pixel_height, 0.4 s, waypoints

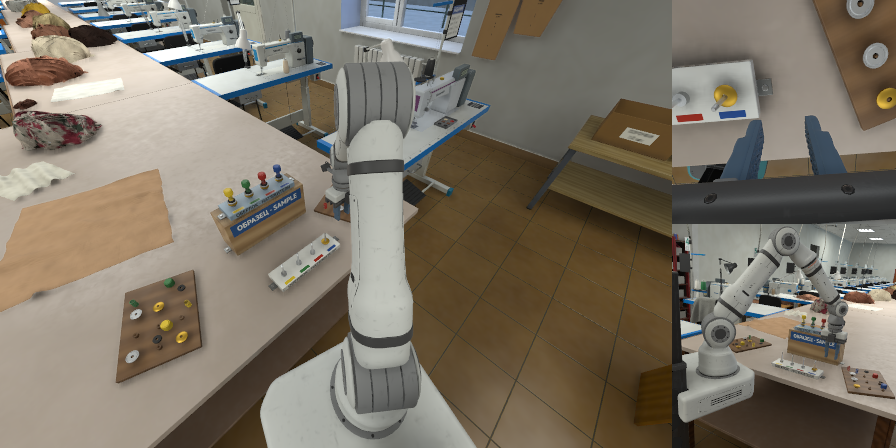R 21 604 620, 0 100 0, 71 0 70, 36. Base. Camera 730, 0 73 69, 100 0 0

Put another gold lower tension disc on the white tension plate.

R363204107500500500500 B500500500
